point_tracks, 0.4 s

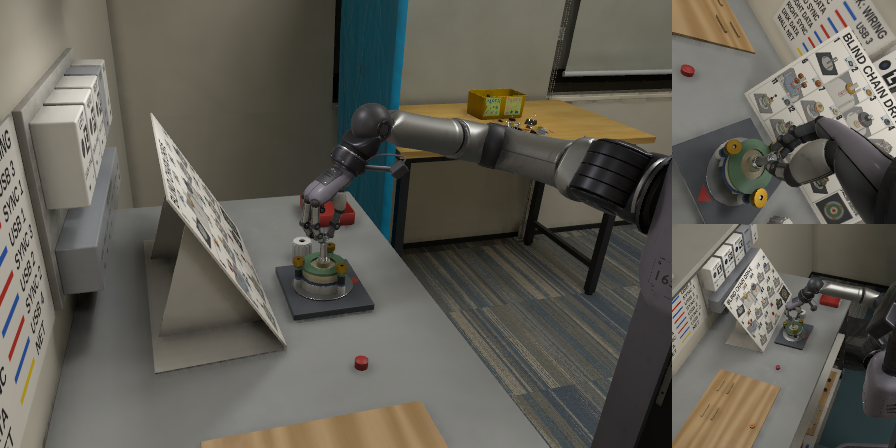R -20 17 957, -3 90 43, -84 21 -50, 10, tips 13 27 104, 20 50 105, 6 50 105, -8 35 49. Base. Camera 546, 4 -90 -43
0: (324.9, 166.4, 0.905)
1: (330.6, 231.0, 0.964)
2: (315.4, 234.9, 0.949)
3: (0.013, 0.027, 0.104)
4: (0.020, 0.050, 0.105)
5: (0.006, 0.050, 0.105)
6: (-0.008, 0.035, 0.049)
base: (0.000, 0.000, 0.000)

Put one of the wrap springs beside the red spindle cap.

0: (325.0, 164.2, 0.902)
1: (328.2, 229.7, 0.959)
2: (318.2, 232.3, 0.949)
3: (0.014, 0.037, 0.101)
4: (0.019, 0.044, 0.103)
5: (0.005, 0.045, 0.103)
6: (-0.008, 0.036, 0.047)
